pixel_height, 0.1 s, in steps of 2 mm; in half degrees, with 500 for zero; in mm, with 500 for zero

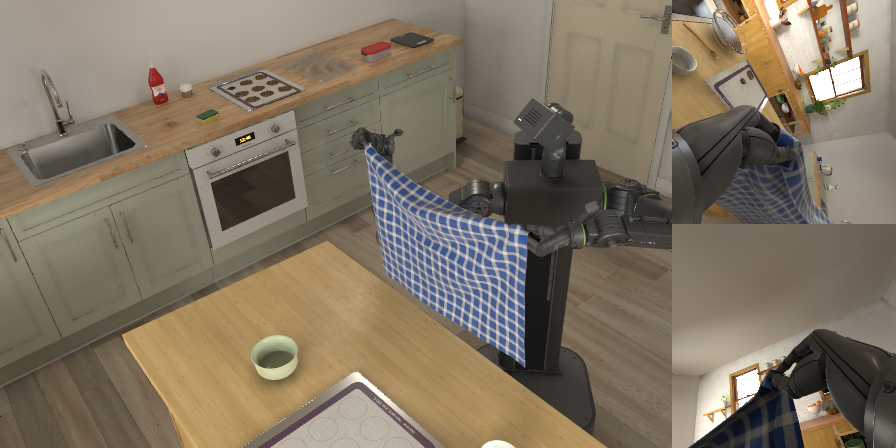R 1 879 1696, 4 -8 -100, -66 -75 3, 0, tips 13 33 103, 14 46 104, 5 38 53, -8 36 47, -18 35 43. L 334 901 1251, -82 -19 54, 57 -41 72, 0, tips 13 -35 105, 15 -44 106, 5 -38 53, -9 -36 47, -18 -35 43. Camera 2217, -6 56 83, 99 10 0

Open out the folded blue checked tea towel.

R366149660504499501500t501509497i501492497m500500500r500500500l500500500 L516227661500500499501t502481492i502518492m500500500r500500500l500500500
